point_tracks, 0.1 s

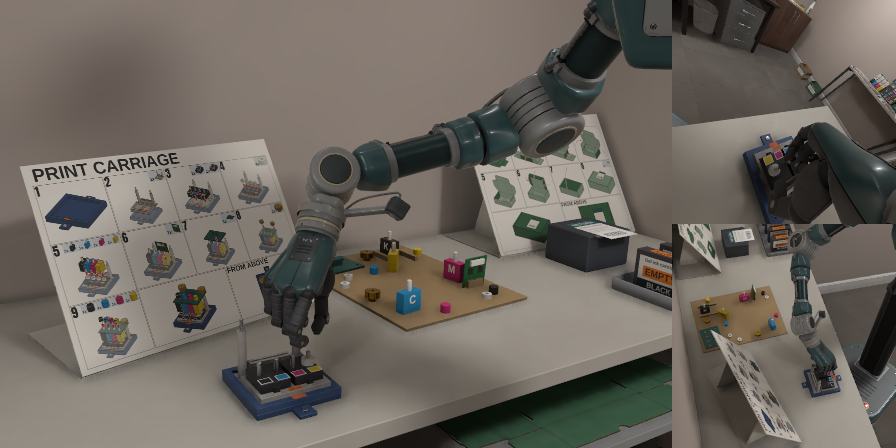R -35 152 902, -2 97 26, -38 23 -90, 15, tips 17 25 107, 17 68 108, 6 43 75, -10 41 65, -22 40 59. Base. Camera 445, 1 -97 -26
0: (308.7, 252.2, 0.871)
1: (313.4, 335.7, 0.918)
2: (302.0, 346.2, 0.886)
3: (0.017, 0.025, 0.107)
4: (0.017, 0.068, 0.108)
5: (0.006, 0.043, 0.075)
6: (-0.010, 0.041, 0.065)
7: (-0.022, 0.040, 0.059)
base: (0.000, 0.000, 0.000)

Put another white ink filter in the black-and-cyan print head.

0: (326.3, 227.8, 0.890)
1: (331.5, 311.2, 0.936)
2: (317.9, 319.8, 0.906)
6: (-0.010, 0.040, 0.066)
7: (-0.022, 0.039, 0.060)
